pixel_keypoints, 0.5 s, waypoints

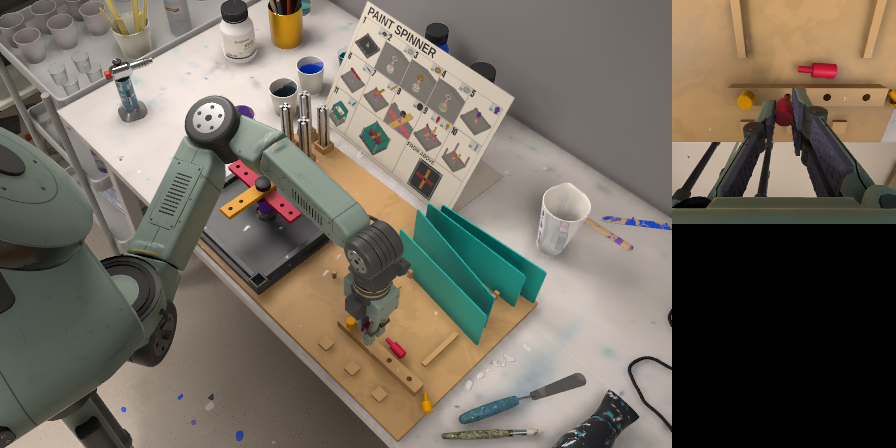R 60 187 1256, 1 60 80, 68 58 -44, 16. Camera 1195, -1 -61 -80

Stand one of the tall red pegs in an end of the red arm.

R477452533474506529485520532
